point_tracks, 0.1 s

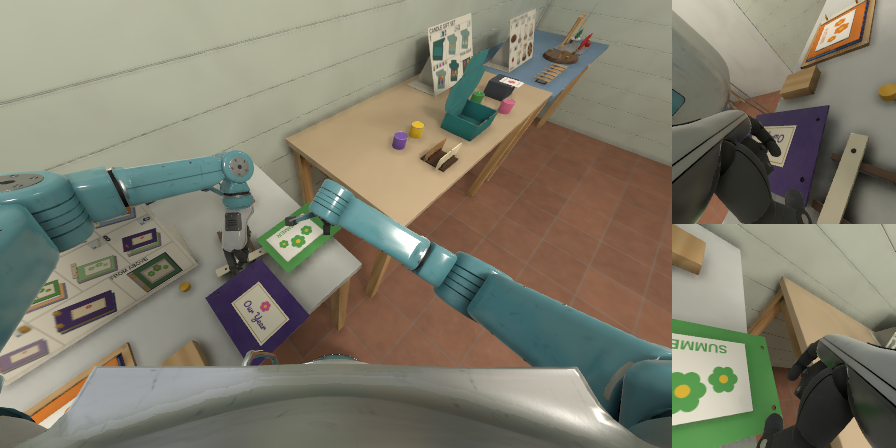R -29 -10 639, 0 58 81, -5 -81 58, 29, tips 16 16 107, 16 77 107, 7 44 74. L -232 78 575, -1 60 80, -5 -80 60, 29, tips 16 -17 107, 16 -77 108, 6 -44 74. Base. Head 0 54. Camera 1434, 0 -58 -81
0: (323.1, 190.0, 0.542)
1: (324.9, 226.7, 0.625)
2: (324.5, 212.7, 0.654)
3: (0.016, 0.016, 0.107)
4: (0.016, 0.077, 0.107)
5: (0.007, 0.044, 0.074)
10: (226.5, 225.8, 0.478)
11: (246.2, 245.1, 0.589)
12: (242.6, 261.8, 0.560)
13: (0.016, -0.017, 0.107)
14: (0.016, -0.077, 0.108)
15: (0.006, -0.044, 0.074)
base: (0.000, 0.000, 0.000)
head: (0.001, 0.948)

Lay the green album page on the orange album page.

0: (322.4, 190.1, 0.541)
1: (324.5, 226.8, 0.625)
2: (324.1, 212.8, 0.653)
3: (0.016, 0.015, 0.107)
4: (0.016, 0.078, 0.107)
10: (225.8, 226.3, 0.478)
11: (245.7, 245.3, 0.589)
12: (242.1, 262.3, 0.559)
13: (0.016, -0.016, 0.107)
base: (0.010, -0.018, -0.044)
